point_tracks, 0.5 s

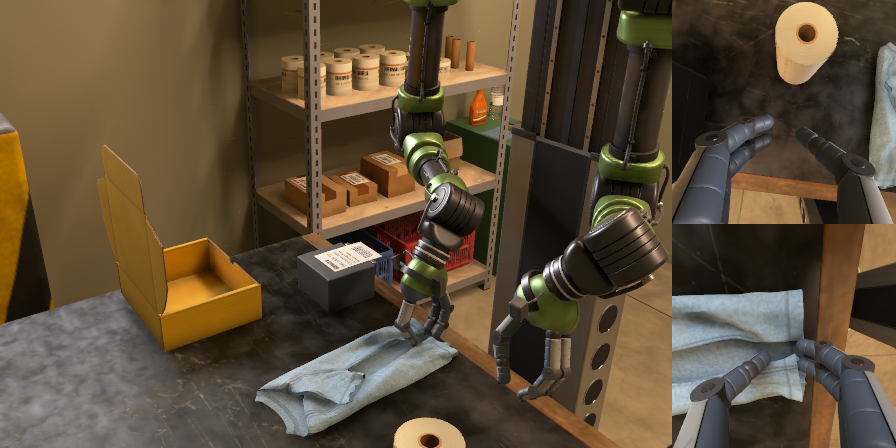R 156 195 1275, 4 88 47, 80 -32 52, 28, tips 0 -23 146, 12 22 147, -12 22 147. L 245 212 959, -27 93 23, -61 -35 71, 24, tips 0 21 146, 12 -20 147, -12 -20 146. Base. Camera 1612, 0 -90 -44
0: (423.0, 275.2, 1.218)
1: (412.2, 337.2, 1.263)
2: (431.8, 326.7, 1.287)
3: (0.000, -0.023, 0.146)
4: (0.012, 0.022, 0.147)
5: (-0.012, 0.022, 0.147)
10: (547.2, 299.5, 0.931)
11: (504.3, 372.3, 0.974)
12: (530.2, 389.1, 0.943)
13: (0.000, 0.021, 0.146)
14: (0.012, -0.020, 0.147)
15: (-0.012, -0.020, 0.146)
base: (0.000, 0.000, 0.000)

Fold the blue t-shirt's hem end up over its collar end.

0: (418.5, 281.1, 1.223)
1: (408.7, 342.6, 1.268)
2: (428.0, 331.8, 1.292)
10: (547.5, 299.5, 0.931)
11: (504.5, 372.3, 0.974)
12: (530.5, 389.1, 0.943)
13: (0.000, 0.022, 0.146)
15: (-0.012, -0.020, 0.147)
